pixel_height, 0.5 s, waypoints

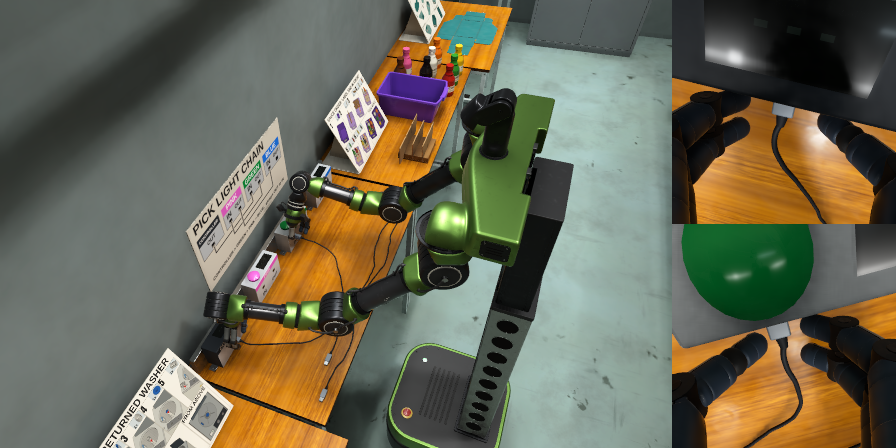R -221 1424 1304, 5 100 8, 50 -9 86, 22, tips 0 -20 145, 12 20 146, -12 19 146. L -401 1426 861, -4 99 -15, 28 15 95, 47, tips 0 33 145, 12 -31 147, -12 -31 147. Base. Camera 1498, -4 73 69, 100 6 0

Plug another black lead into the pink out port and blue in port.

R340208120529550534524t500489500i500511500m500512500 L271330120506445524499t500500500i500499500m500500500 B500500500
